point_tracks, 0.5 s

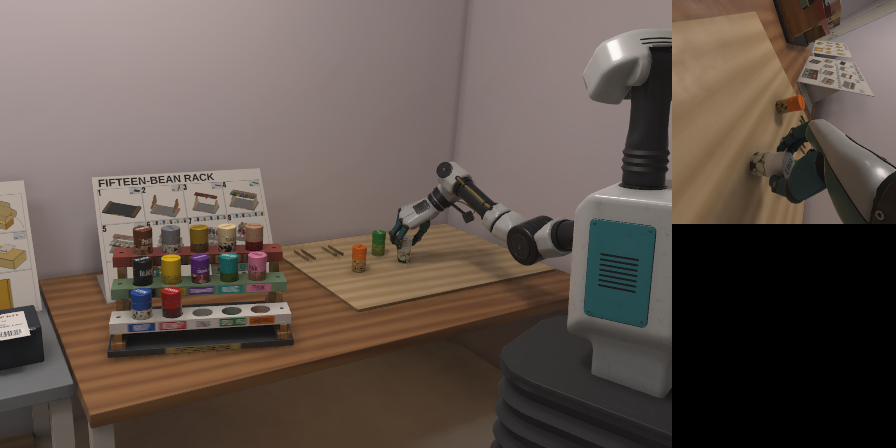R 193 52 1785, -24 72 65, -90 9 -43, 32, tips 15 22 124, 23 69 125, 6 69 125, -10 40 62, -21 39 56. Base. Camera 612, 4 -96 -28
0: (418.6, 210.0, 1.707)
1: (412.3, 240.6, 1.796)
2: (396.4, 242.5, 1.774)
3: (0.015, 0.022, 0.124)
4: (0.023, 0.069, 0.125)
5: (0.006, 0.069, 0.125)
6: (-0.010, 0.040, 0.062)
7: (-0.021, 0.039, 0.056)
base: (0.000, 0.000, 0.000)

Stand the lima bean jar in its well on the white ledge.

0: (414.1, 173.3, 1.676)
1: (406.3, 206.8, 1.762)
2: (394.4, 207.7, 1.747)
3: (0.016, 0.040, 0.120)
4: (0.022, 0.060, 0.123)
5: (0.006, 0.060, 0.122)
6: (-0.010, 0.041, 0.058)
7: (-0.021, 0.040, 0.053)
